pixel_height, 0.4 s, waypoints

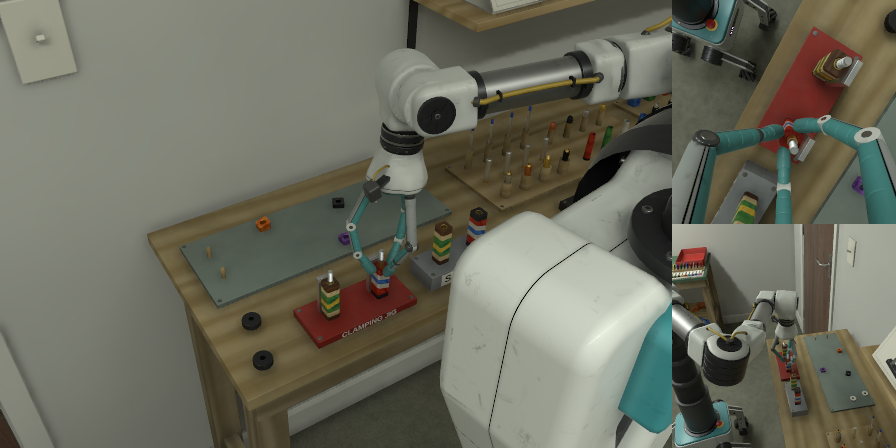R 68 678 756, -8 99 -10, -51 5 86, 17, tips 0 -7 200, 16 9 201, -17 10 200. Camera 748, -1 62 79, 100 1 0

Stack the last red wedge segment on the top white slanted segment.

R385260081500500500510t500491500i505503500m495503500
